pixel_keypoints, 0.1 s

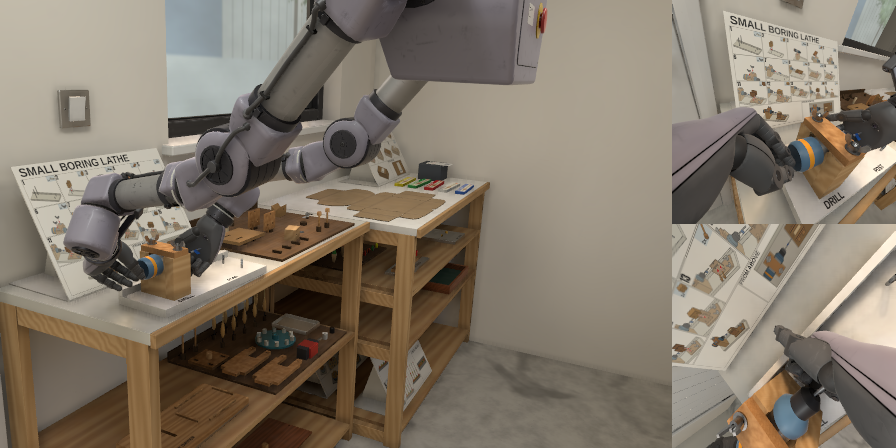R -363 82 1305, -58 47 -67, -21 70 68, 0, tips 64 95 80, 22 53 78, 5 53 81, -12 50 77, -29 47 67. L -389 95 1191, 41 57 71, 78 19 -60, 0, tips 13 -38 123, 20 -47 123, 5 -49 125, -11 -51 122, -29 -52 109. Base. Camera 493, 4 -97 -25

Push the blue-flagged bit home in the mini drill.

R368517494328553494328562494t500500500i500500500m500500500r500500500l500500500 L263520504308571503302568504t501497499i500495502m500500500r500500500 B500500500
